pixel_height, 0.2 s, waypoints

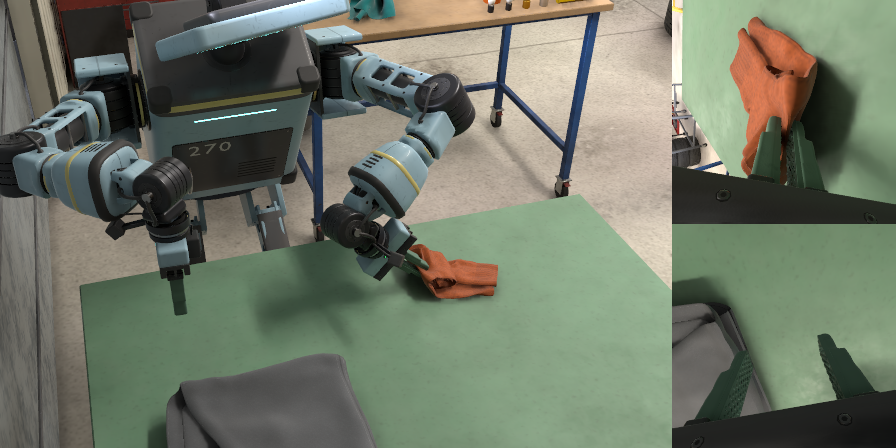R -264 927 1075, 2 100 -9, -24 9 97, 61. L 162 1052 1303, 71 66 24, -63 75 -22, 7. Base. Camera 1091, 0 59 81, 100 0 0

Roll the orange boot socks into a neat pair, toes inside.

R178295164 L416269035501500497498 B500500500
